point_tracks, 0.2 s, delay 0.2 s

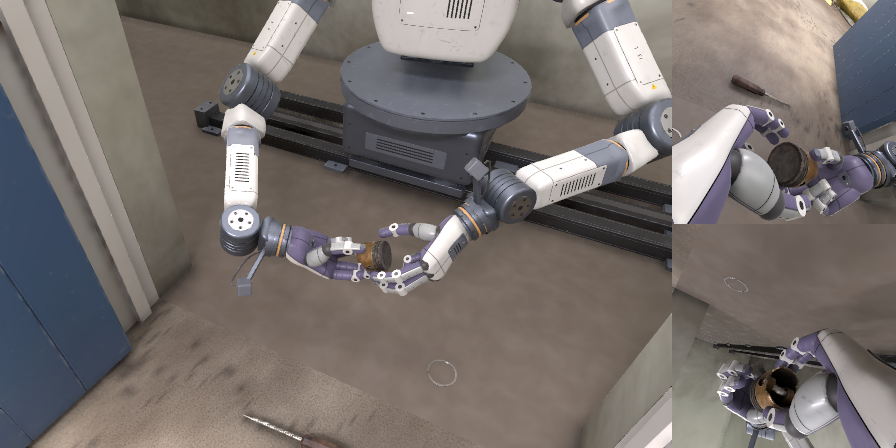R 50 58 800, 89 -12 -43, 42 54 73, 42, tips 15 18 124, 24 74 125, 6 76 126, -10 43 56, -22 41 51. L 79 52 786, -89 10 45, 17 -83 52, 71, tips 15 -3 124, 24 -90 125, 6 -90 125, -10 -40 66, -21 -39 59. Base. Camera 746, 1 -74 -67
0: (303.1, 262.6, 0.852)
1: (357.0, 247.8, 0.777)
2: (370.9, 265.6, 0.823)
3: (0.015, 0.018, 0.124)
4: (0.024, 0.074, 0.125)
5: (0.006, 0.076, 0.126)
6: (-0.010, 0.043, 0.056)
7: (-0.022, 0.041, 0.051)
10: (454.2, 249.3, 0.732)
11: (385.3, 231.4, 0.809)
12: (378.7, 278.9, 0.762)
13: (0.015, -0.003, 0.124)
14: (0.024, -0.090, 0.125)
15: (0.006, -0.090, 0.125)
16: (-0.010, -0.040, 0.066)
17: (-0.021, -0.039, 0.059)
base: (0.000, 0.000, 0.000)

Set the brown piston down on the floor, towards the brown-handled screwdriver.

0: (303.1, 262.4, 0.852)
1: (358.7, 249.7, 0.783)
2: (369.3, 263.3, 0.817)
3: (0.017, 0.040, 0.119)
4: (0.022, 0.063, 0.123)
5: (0.006, 0.065, 0.123)
7: (-0.021, 0.041, 0.051)
10: (454.2, 249.3, 0.732)
11: (384.8, 234.7, 0.806)
12: (379.2, 275.2, 0.765)
13: (0.015, -0.010, 0.124)
14: (0.024, -0.082, 0.125)
15: (0.006, -0.083, 0.125)
